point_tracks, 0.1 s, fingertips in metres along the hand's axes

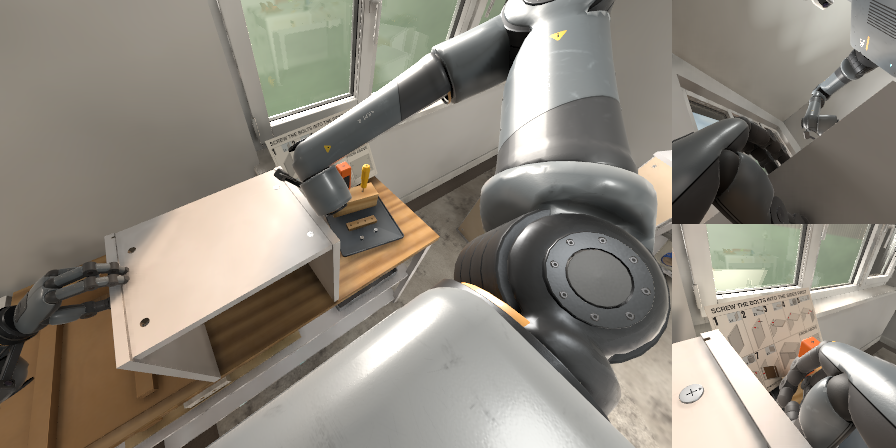R -74 -68 636, -44 38 81, 40 -73 56, 0, tips 13 46 105, 24 53 108, 6 44 69, -13 41 61. L -405 119 444, 74 -12 66, -38 73 56, 53, tips 16 -10 124, 27 -79 124, 6 -80 125, -13 -40 67. Base. Head -33 54. Camera 1518, 0 -60 -80
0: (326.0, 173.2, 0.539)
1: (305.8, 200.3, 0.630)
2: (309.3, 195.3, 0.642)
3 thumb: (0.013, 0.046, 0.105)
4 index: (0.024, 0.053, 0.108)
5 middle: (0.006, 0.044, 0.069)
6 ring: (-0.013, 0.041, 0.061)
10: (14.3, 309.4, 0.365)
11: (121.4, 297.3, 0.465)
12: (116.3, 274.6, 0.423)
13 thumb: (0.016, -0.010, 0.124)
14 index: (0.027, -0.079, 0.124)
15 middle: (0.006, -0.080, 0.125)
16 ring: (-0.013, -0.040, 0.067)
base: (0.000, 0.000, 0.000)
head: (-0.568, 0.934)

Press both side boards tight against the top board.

0: (321.2, 174.9, 0.535)
1: (302.7, 201.5, 0.630)
2: (306.4, 196.4, 0.640)
3 thumb: (0.017, 0.042, 0.106)
4 index: (0.024, 0.051, 0.108)
10: (30.6, 301.7, 0.372)
11: (131.3, 291.9, 0.470)
12: (130.6, 273.8, 0.439)
13 thumb: (0.016, -0.024, 0.124)
14 index: (0.026, -0.079, 0.124)
